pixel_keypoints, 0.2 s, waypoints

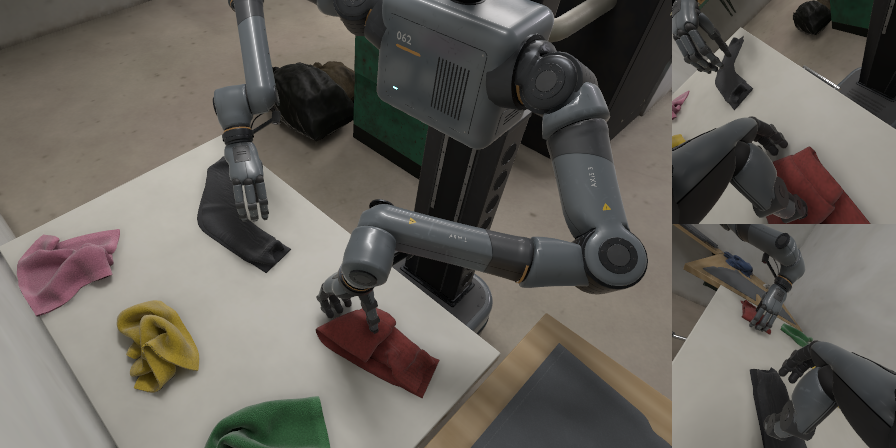R -169 -41 1051, 7 83 56, 21 54 -82, 57, tips 17 10 124, 27 83 125, 6 84 125, -16 84 121. L 41 171 919, 21 83 52, 60 31 -74, 74, tips 17 -2 124, 28 -92 125, 6 -92 125, -17 -92 121. Base. Camera 953, 0 -67 -74

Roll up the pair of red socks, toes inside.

R413396500421458497423483502t500500500i500501500r500501500 L508560502537652499505617504t500502500i501499500m500499500r499499500 B500500500
